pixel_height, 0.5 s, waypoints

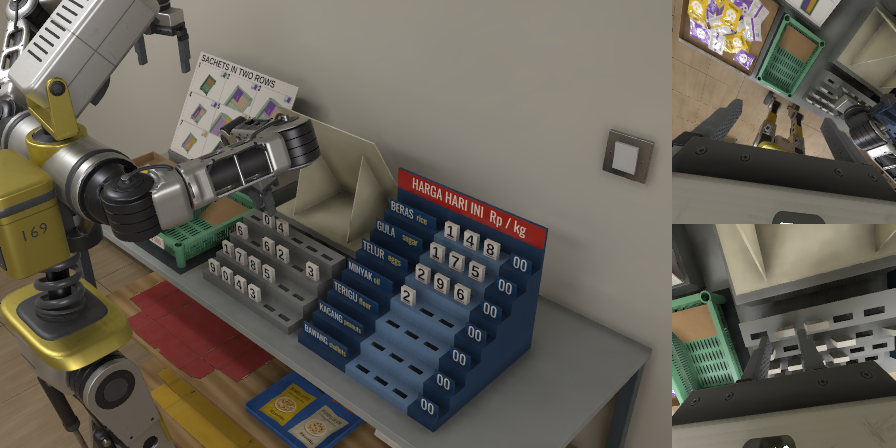R -181 877 1493, 19 96 19, 71 0 -71, 37. L -393 573 1614, 0 100 0, 88 0 -47, 110. Base. Camera 1043, -1 53 85, 100 2 0

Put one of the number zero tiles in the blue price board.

R267215139500500501500 L163062469
